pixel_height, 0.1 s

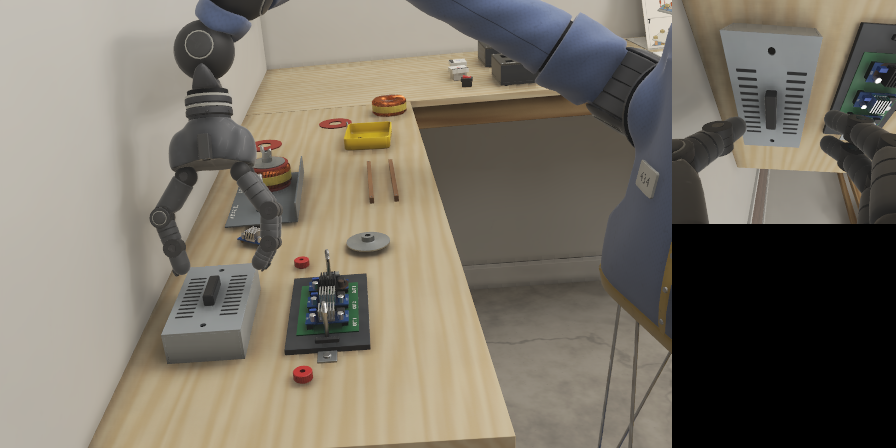R -184 400 843, -1 92 -38, 100 0 -2, 82, tips 0 -52 177, 15 52 178, -15 52 178. Camera 494, -4 40 92, 100 9 0

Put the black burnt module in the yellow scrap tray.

R259240104519500499488t500502500i500488491m500488491
